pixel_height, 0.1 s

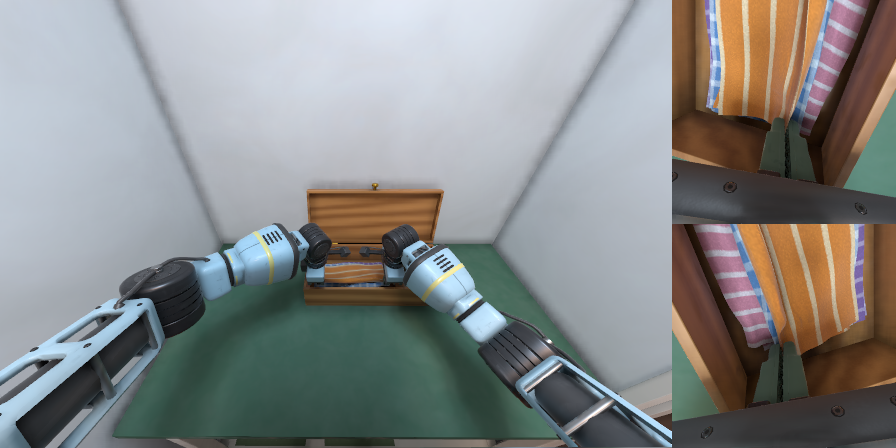R 165 591 461, 0 98 18, 1 -18 98, 2. L -56 587 460, 0 98 19, -1 19 -98, 2. Base. Head 0 38. Camera 648, 0 62 79, 100 0 0

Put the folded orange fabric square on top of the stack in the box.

R386280055500500500499 L318280058500500500498 E499500
